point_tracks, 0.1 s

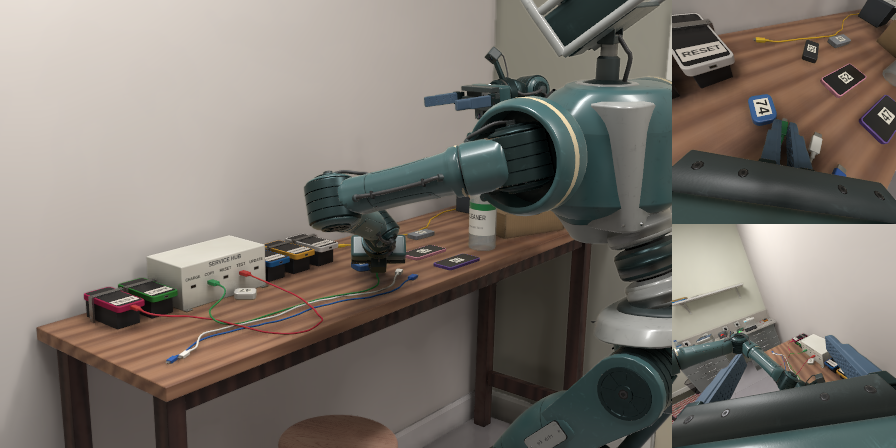R 219 -243 1847, -91 18 -39, -42 -17 89, 110. L 89 91 1983, 2 40 91, 100 -1 -2, 9. Base. Camera 599, 0 -97 -25
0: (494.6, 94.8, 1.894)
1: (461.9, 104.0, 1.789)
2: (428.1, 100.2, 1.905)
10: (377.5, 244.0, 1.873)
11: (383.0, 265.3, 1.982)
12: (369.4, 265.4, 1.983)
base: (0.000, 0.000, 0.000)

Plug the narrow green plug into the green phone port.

0: (494.5, 94.8, 1.894)
1: (461.8, 103.9, 1.790)
2: (428.0, 100.2, 1.906)
10: (377.6, 241.0, 1.871)
11: (381.3, 262.7, 1.980)
12: (372.0, 262.8, 1.980)
